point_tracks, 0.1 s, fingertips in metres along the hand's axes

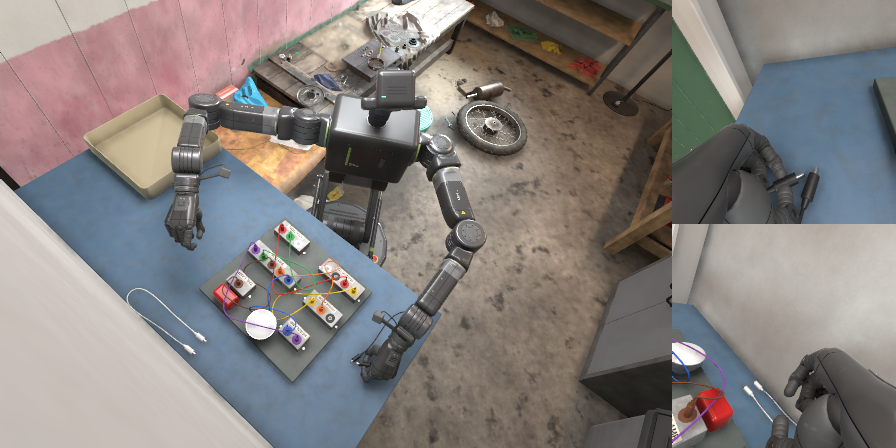R -373 54 988, 4 81 58, -7 58 -81, 11, tips 17 28 106, 18 66 108, 6 43 74, -10 40 66, -21 39 59. L 78 410 1068, -50 37 78, 21 -82 53, 0, tips 18 -35 106, 19 -57 108, 6 -44 65, -9 -40 58, -21 -40 52. Base. Camera 1103, 13 -51 -85
0: (183.7, 205.4, 0.919)
1: (198.2, 239.5, 1.001)
2: (193.8, 246.8, 0.976)
3 thumb: (0.017, 0.028, 0.106)
4 index: (0.018, 0.066, 0.108)
5 middle: (0.006, 0.043, 0.074)
6 ring: (-0.010, 0.040, 0.066)
7 little: (-0.021, 0.039, 0.059)
10: (387.4, 361.3, 0.974)
11: (362.6, 361.1, 1.073)
12: (361.4, 368.3, 1.062)
13 thumb: (0.018, -0.035, 0.106)
14 index: (0.019, -0.057, 0.108)
15 middle: (0.006, -0.044, 0.065)
16 ring: (-0.009, -0.040, 0.058)
17 little: (-0.021, -0.040, 0.052)
base: (0.000, 0.000, 0.000)

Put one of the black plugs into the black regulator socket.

0: (183.7, 205.4, 0.919)
1: (198.2, 239.5, 1.001)
2: (193.8, 246.8, 0.975)
3 thumb: (0.018, 0.028, 0.106)
4 index: (0.017, 0.066, 0.108)
7 little: (-0.021, 0.040, 0.059)
10: (388.4, 359.6, 0.965)
11: (363.2, 360.1, 1.063)
12: (362.0, 367.2, 1.053)
13 thumb: (0.019, -0.042, 0.103)
14 index: (0.020, -0.050, 0.104)
15 middle: (0.006, -0.045, 0.063)
16 ring: (-0.010, -0.041, 0.057)
17 little: (-0.021, -0.041, 0.052)
